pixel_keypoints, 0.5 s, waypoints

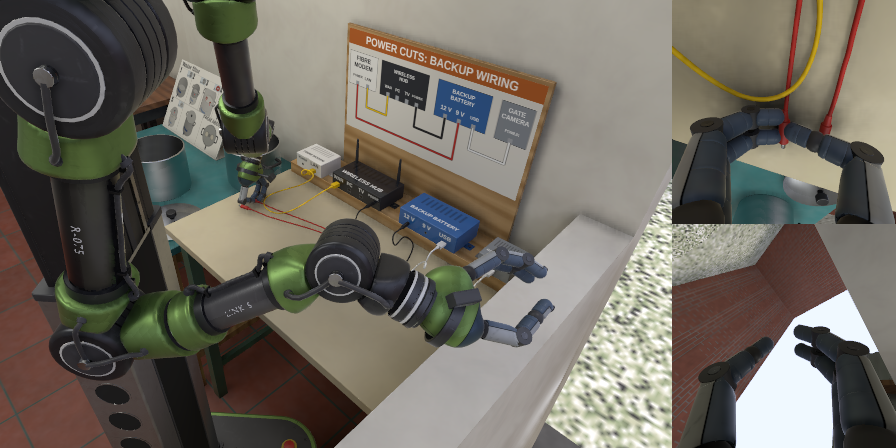R 236 79 572, 95 -11 30, -21 -92 33, 22, tips 0 -20 146, 12 19 147, -12 19 147. L -255 -67 1506, 1 76 65, -47 57 -67, 1, tips 0 9 124, 12 -8 129, -12 -9 129. Base. Camera 865, 2 -80 -61

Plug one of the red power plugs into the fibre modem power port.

R608623499701621501690575498t500500500i500499500m500499500 L411401494414451497417448493t500483488i500517488m500519488 B500500500
